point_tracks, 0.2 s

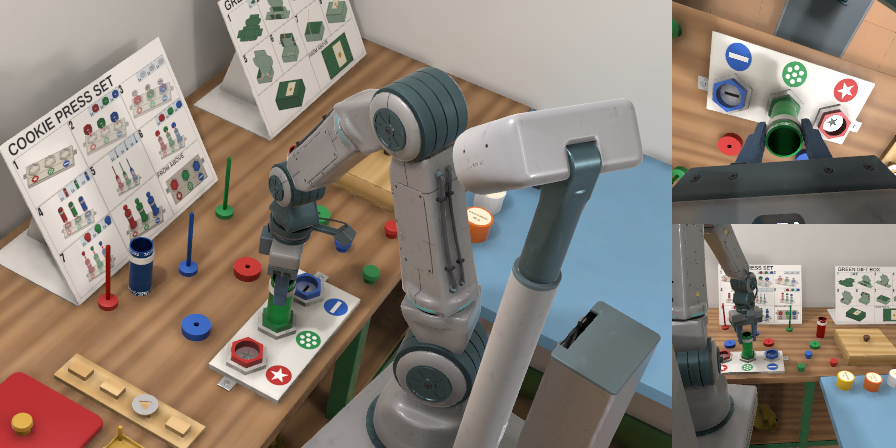R -87 103 1808, -13 74 65, -13 64 -76, 44. Base. Camera 1367, 13 -75 -65
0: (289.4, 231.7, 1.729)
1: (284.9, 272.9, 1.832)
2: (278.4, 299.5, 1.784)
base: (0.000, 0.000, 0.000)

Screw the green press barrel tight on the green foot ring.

0: (288.9, 233.2, 1.731)
1: (284.6, 276.3, 1.830)
2: (278.1, 298.1, 1.790)
